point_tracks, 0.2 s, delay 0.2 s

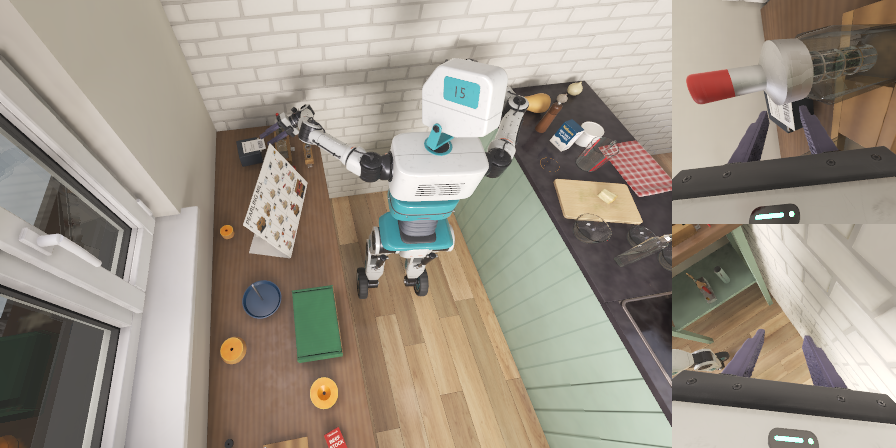R 480 -647 1668, -53 31 79, 50 -64 59, 64. L -361 -435 1642, -85 45 28, 45 33 83, 52. Base. Camera 1306, 0 -50 -87
0: (444.9, 85.0, 1.573)
1: (423.8, 103.1, 1.643)
2: (429.1, 96.5, 1.692)
10: (283.8, 126.4, 1.608)
11: (269.4, 142.5, 1.672)
12: (260.6, 134.9, 1.612)
base: (0.000, 0.000, 0.000)

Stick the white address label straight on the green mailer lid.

0: (444.9, 84.9, 1.573)
1: (423.8, 103.0, 1.643)
2: (429.1, 96.4, 1.692)
10: (280.6, 127.9, 1.610)
11: (263.7, 141.6, 1.655)
12: (260.2, 138.7, 1.632)
